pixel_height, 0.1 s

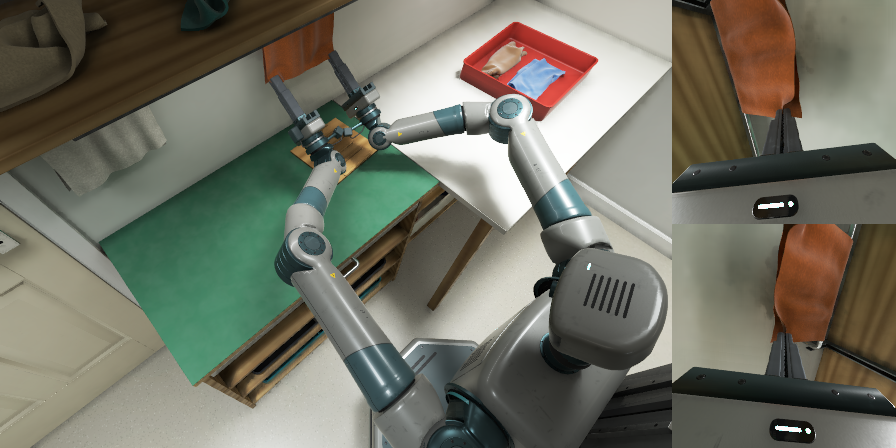R -6 647 944, -55 -57 61, 38 -82 -43, 2. L -154 635 822, -55 -58 61, -39 82 43, 2. Base. Camera 903, 0 85 52, 100 0 0

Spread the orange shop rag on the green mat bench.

R331057252500500500498 L274082263500500500498 B500500500
